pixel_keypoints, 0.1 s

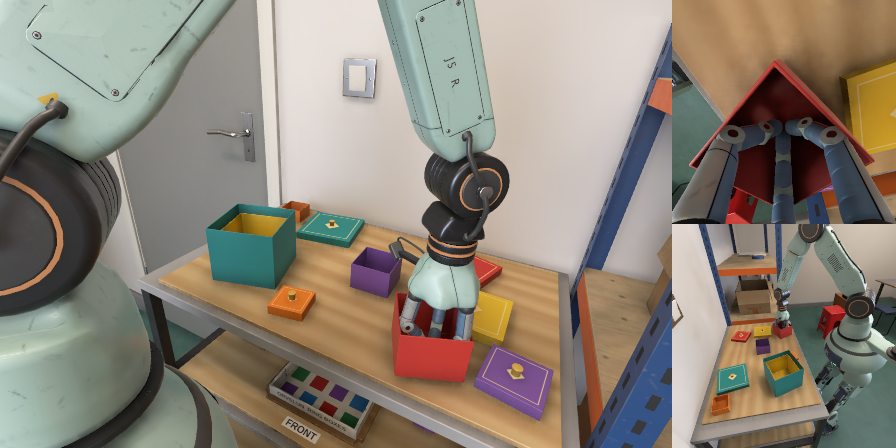R 143 175 521, -3 90 43, 99 -3 13, 5, tips 0 -11 145, 9 5 146, -8 4 145. Base. Camera 417, 3 -90 -43

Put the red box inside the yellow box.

R610559485583665484609662488t500494502i506504502m492507503
